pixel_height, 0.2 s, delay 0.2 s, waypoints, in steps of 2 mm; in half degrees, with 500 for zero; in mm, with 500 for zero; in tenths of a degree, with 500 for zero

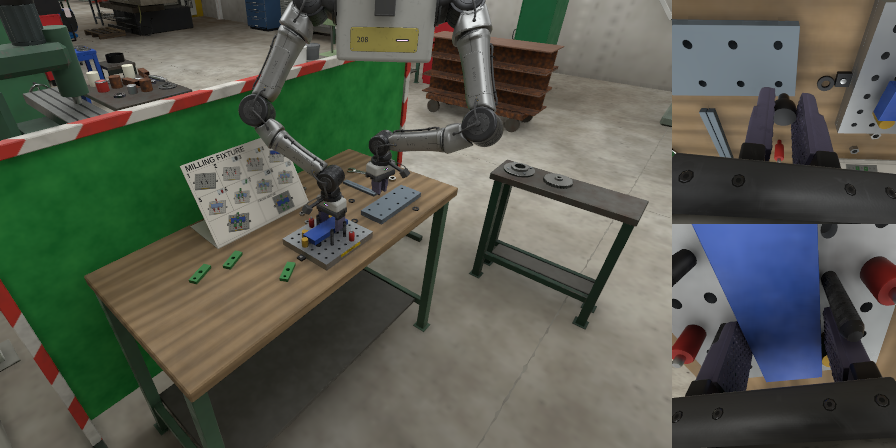R -20 798 1167, 1 100 0, -75 1 66, 62. L 152 721 1273, 0 100 0, -79 0 -62, 18. Base. Camera 1739, 0 57 82, 100 1 0

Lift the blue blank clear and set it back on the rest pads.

R331223468500501501460 L378187509500500500482 B500500500
